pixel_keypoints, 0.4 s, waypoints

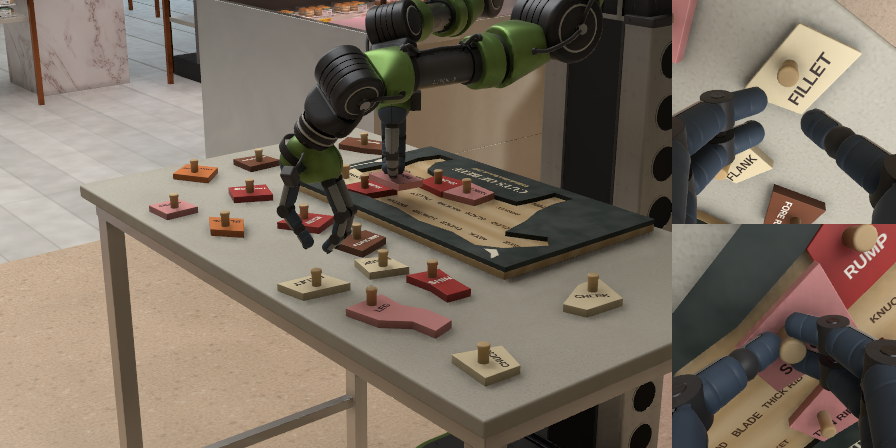R 96 -96 1855, 3 90 43, 8 -43 90, 2, tips 0 -10 145, 12 9 146, -12 10 146. L -24 21 1556, 10 94 31, -89 -6 45, 21, tips 0 19 145, 12 -18 146, -12 -19 147. Base. Camera 1475, -2 -94 -34

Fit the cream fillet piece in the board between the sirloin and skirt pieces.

R556325503556428504557423502t500506498i500497499m500495498 L468415494463536495492539494t500500500i500500500m500500500 B500500500
